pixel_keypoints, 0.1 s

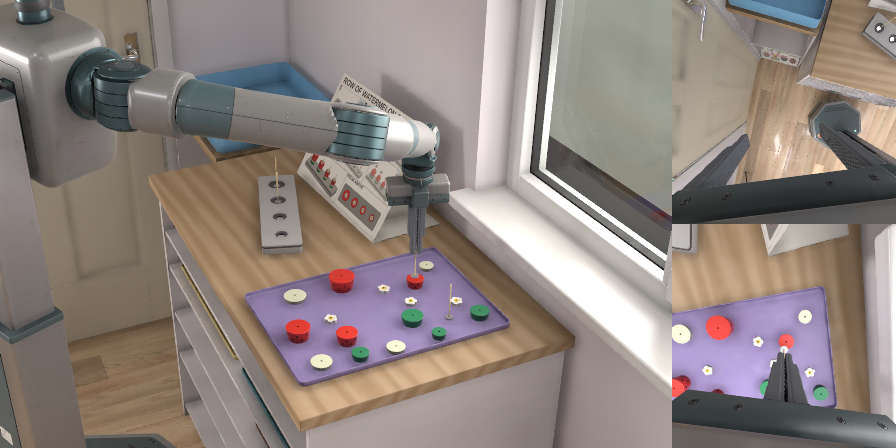R 173 50 2148, 1 86 51, 100 -6 7, 2. L -735 -513 2503, 1 87 50, 73 34 -60, 128. Base. Camera 1238, -1 -86 -50

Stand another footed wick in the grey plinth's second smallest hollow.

R555441519550512519557511519 L203134501227206500195187500 B500500500
